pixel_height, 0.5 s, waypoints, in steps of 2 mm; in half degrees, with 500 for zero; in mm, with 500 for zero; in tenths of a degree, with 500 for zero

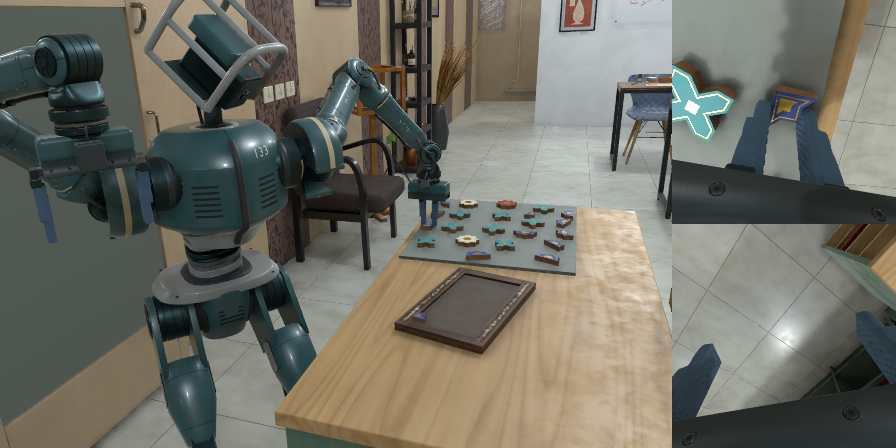R -325 231 724, 0 100 0, 87 0 50, 110. L 245 555 1597, 1 100 1, -88 1 47, 22. Base. Camera 1384, -2 32 95, 100 5 0

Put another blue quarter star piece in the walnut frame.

R100222577 L428217422500501500478 B500500500
